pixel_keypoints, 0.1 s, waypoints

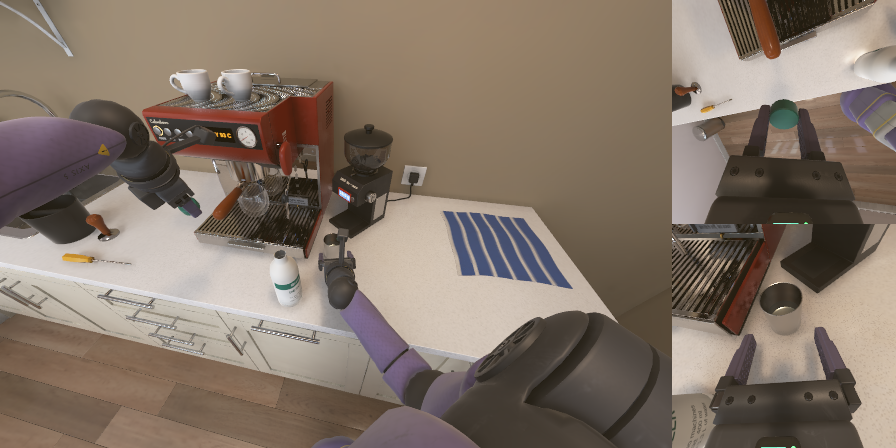R -2 90 625, -9 -28 95, 99 -7 8, 68. L -279 -36 421, -11 40 91, 77 62 -18, 31. Camera 544, 0 -75 -67

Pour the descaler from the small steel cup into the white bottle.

R503576519 L311408504356475509348465496
